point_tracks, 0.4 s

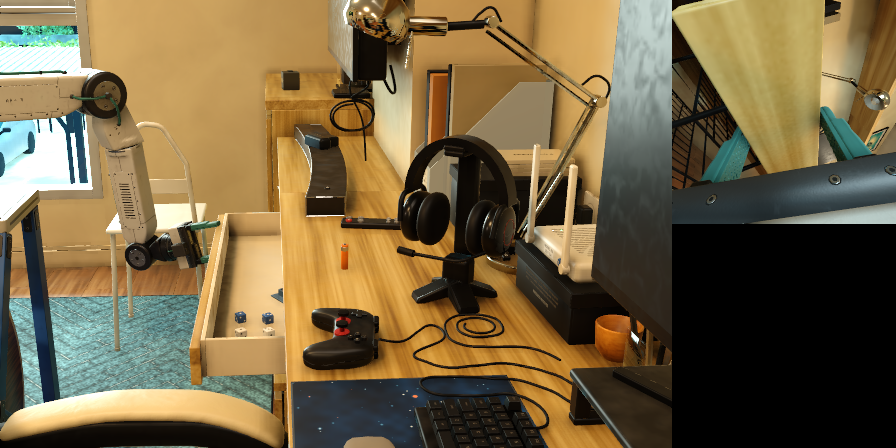R -293 40 1980, 92 -14 -35, -24 -94 -25, 73. Camera 651, 0 -95 -30
0: (177.4, 245.4, 2.023)
1: (223.4, 256.4, 1.992)
2: (213.1, 221.6, 1.969)

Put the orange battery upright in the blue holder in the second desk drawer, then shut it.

0: (141.2, 244.9, 2.017)
1: (185.9, 253.7, 1.983)
2: (176.3, 222.1, 1.965)
